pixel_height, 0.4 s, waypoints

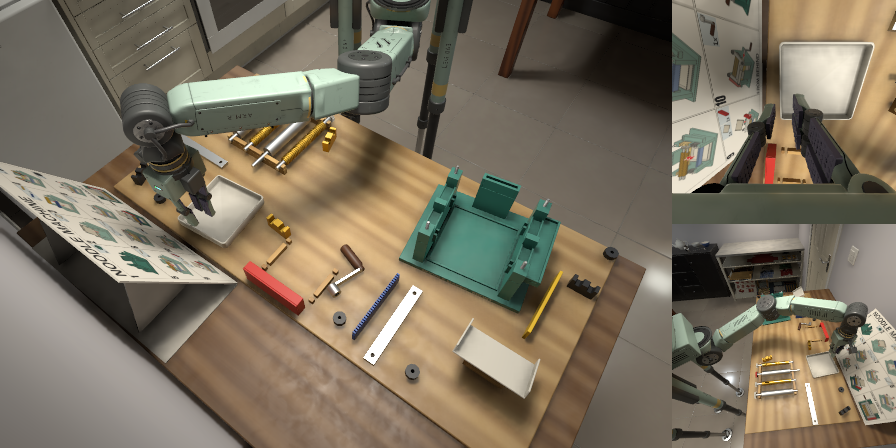R -291 688 489, 0 100 0, 52 0 86, 22. Base. Camera 795, -3 83 55, 100 3 0

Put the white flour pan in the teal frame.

R203232036500499500500 B500500500
